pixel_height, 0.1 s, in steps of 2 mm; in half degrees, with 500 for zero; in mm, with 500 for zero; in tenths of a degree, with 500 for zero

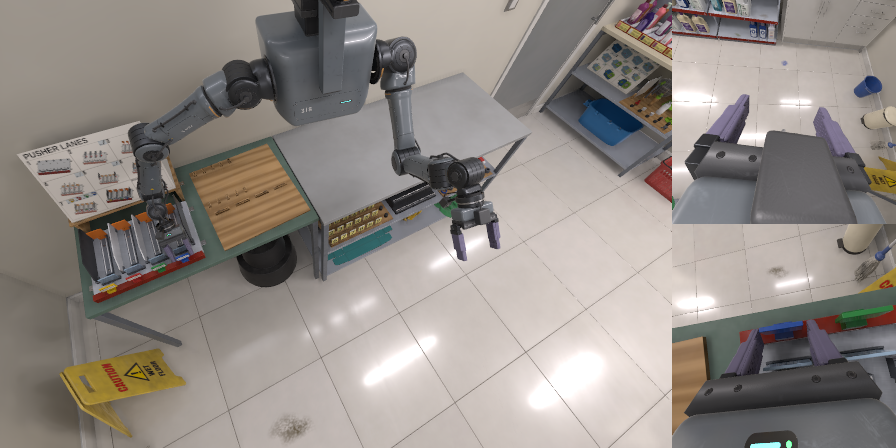R -592 1170 508, 30 78 -55, -88 0 -47, 62. L 410 710 338, 27 62 -73, -94 0 -35, 94. Base. Camera 2075, 4 87 50, 100 -4 0

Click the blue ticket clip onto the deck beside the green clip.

R180253459 L477249683 B500500500
